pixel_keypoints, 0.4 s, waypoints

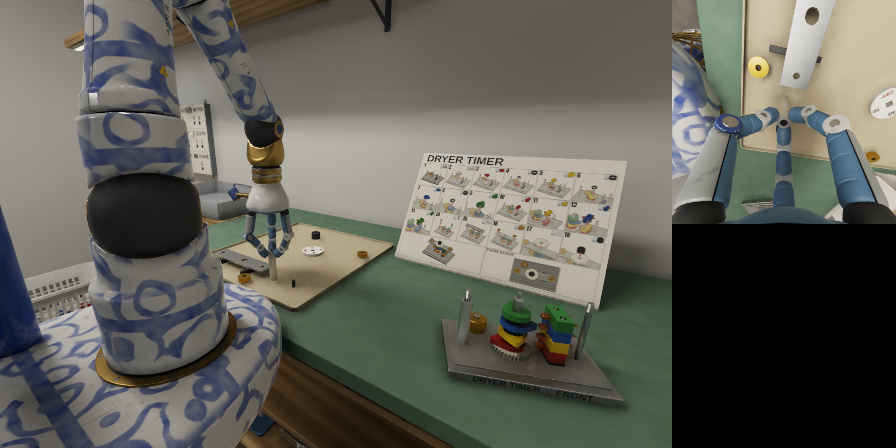R -141 56 667, -1 96 29, 81 -17 57, 14, tips 0 -15 146, 13 8 147, -13 7 147. Base. Camera 320, 0 -96 -29

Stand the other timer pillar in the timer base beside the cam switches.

R432456500430538506439535494t500505497i491495496m509495496 B500500500
